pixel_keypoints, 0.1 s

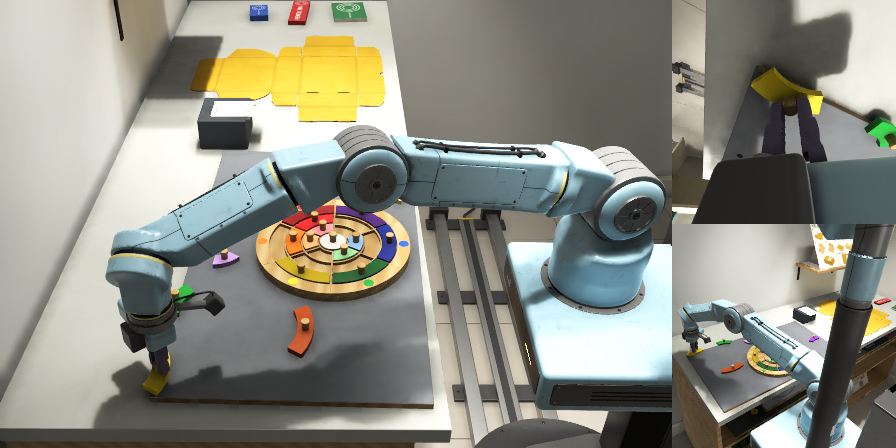R -261 208 1108, 0 81 58, -62 -46 63, 13. Base. Camera 859, 0 -81 -58

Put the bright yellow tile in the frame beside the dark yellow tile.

R316584487330684491324672484 B500500500
